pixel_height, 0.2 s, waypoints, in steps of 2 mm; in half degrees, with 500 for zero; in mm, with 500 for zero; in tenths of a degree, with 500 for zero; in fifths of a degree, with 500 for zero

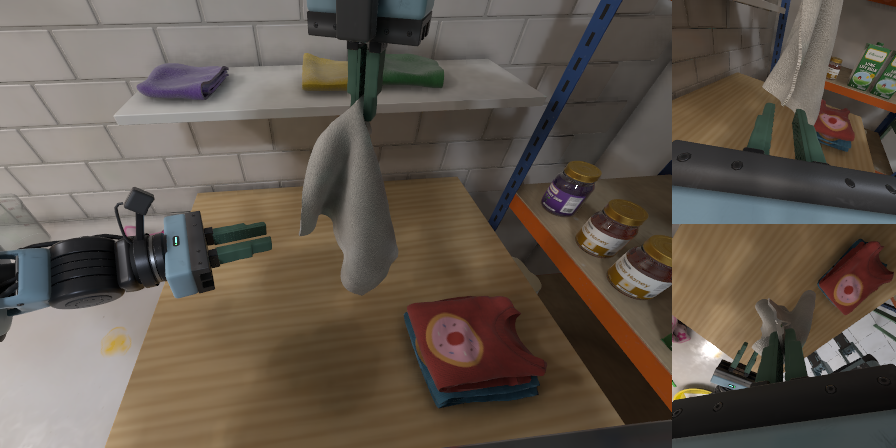R 32 146 342, 1 100 1, 92 0 -40, 5. L -111 318 294, 91 12 40, 40 1 -92, 22. Base. Head -6 45. Camera 1393, 0 70 71, 100 0 0

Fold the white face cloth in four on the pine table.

R363107624500500500495 L260236538500500501500 B499500500 E496499
